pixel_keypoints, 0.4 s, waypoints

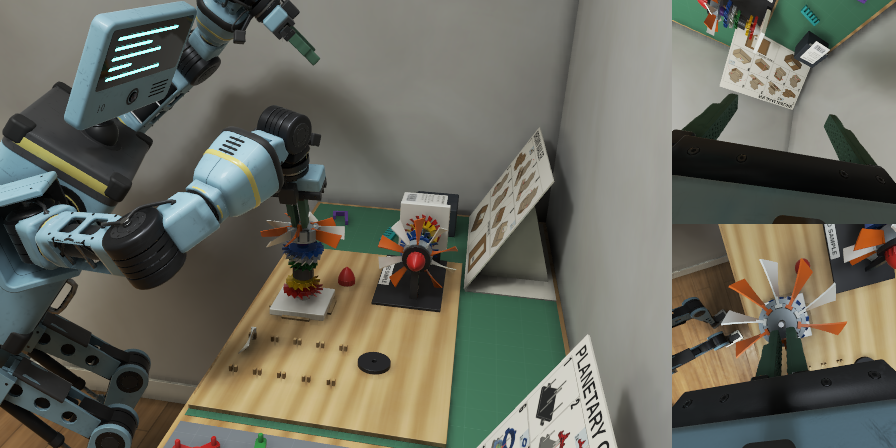R -68 -7 1287, 9 73 67, 97 9 -23, 8. L -54 -367 1456, 69 63 35, -11 -39 91, 110. Base. Camera 1503, 2 -92 -39

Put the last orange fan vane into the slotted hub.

R448421506457494504465497502 L434183500 B500500500
